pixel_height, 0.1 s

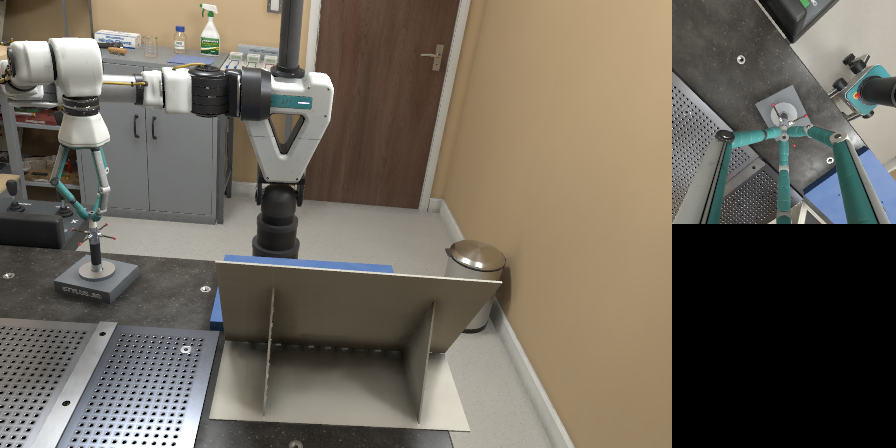R -420 517 970, 0 100 0, 93 0 37, 9, tips 0 -10 199, 9 6 199, -10 5 199. Base. Camera 680, 5 45 89, 99 -11 0

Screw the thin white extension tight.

R090213163500574500491t500510496i485494494m513492495
